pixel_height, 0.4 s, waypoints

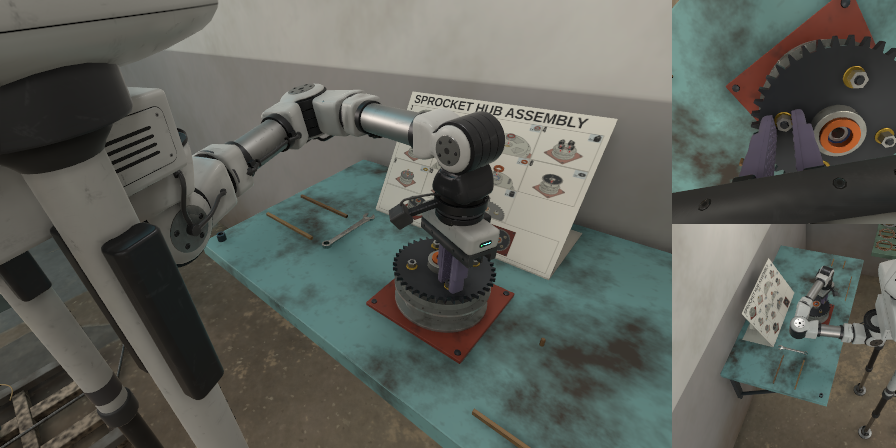R 145 400 428, -1 100 0, -37 -1 93, 17. Base. Camera 500, -5 55 83, 100 9 0

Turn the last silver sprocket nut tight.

R450278100500513500483 B500500500
